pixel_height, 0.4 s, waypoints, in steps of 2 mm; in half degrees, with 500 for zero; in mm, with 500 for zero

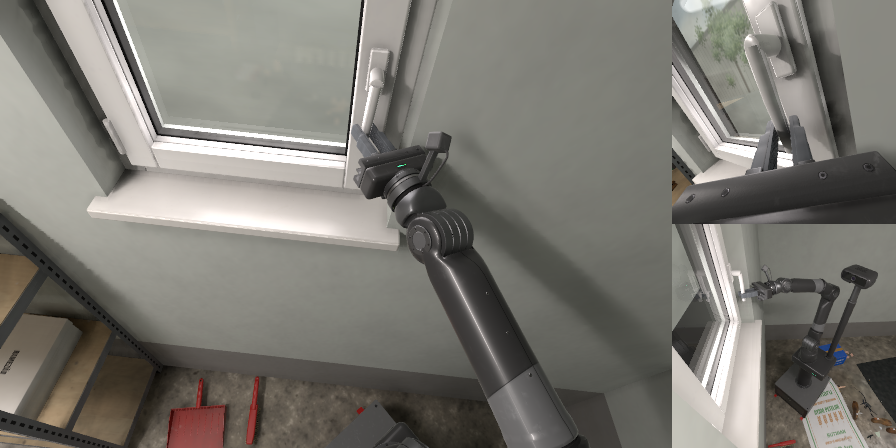R 72 389 494, -44 -7 90, 89 8 44, 17. Camera 1943, 5 79 61, 100 -6 0

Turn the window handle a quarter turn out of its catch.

R340122784503496537483
